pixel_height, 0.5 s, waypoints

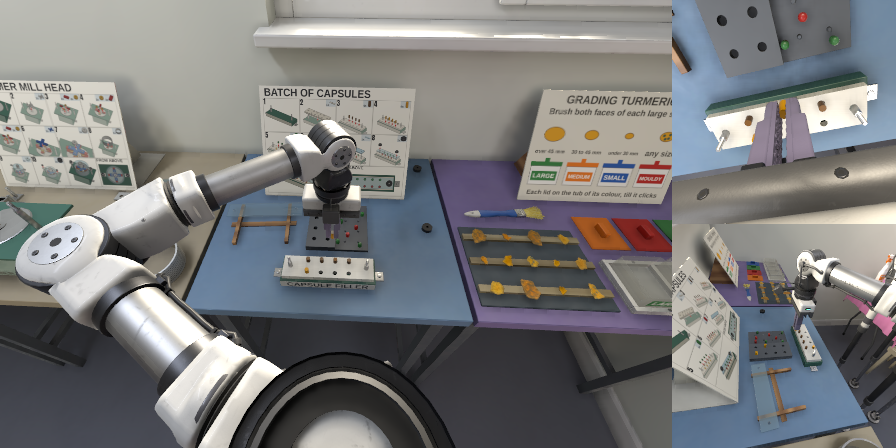R -8 488 397, 0 100 1, 100 0 -5, 6. Base. Camera 593, 0 76 65, 100 0 0

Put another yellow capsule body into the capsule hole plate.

R348264070499500500498
